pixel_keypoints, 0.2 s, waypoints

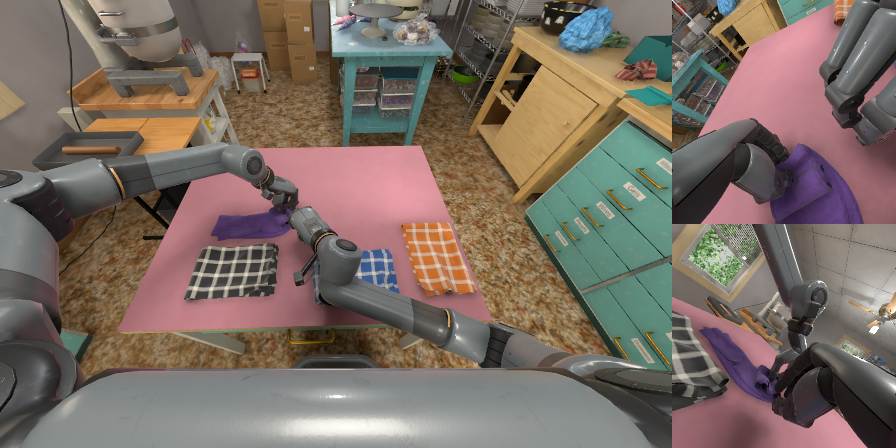R -105 13 624, -27 14 95, -46 -89 0, 6, tips 17 35 123, 25 59 125, 6 58 125, -14 59 121. L -163 -44 719, -16 70 70, -70 41 -58, 2, tips 17 -42 120, 25 -60 124, 6 -61 124, -13 -56 121. Base. Head 0 54. Camera 695, 0 -58 -81

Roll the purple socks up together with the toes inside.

R468496501465514500459497500t500500500i500499500m500500500r500500500 L449432502447480506450478498t504476488i499518493m500510496r500501500 B500500500 E500499
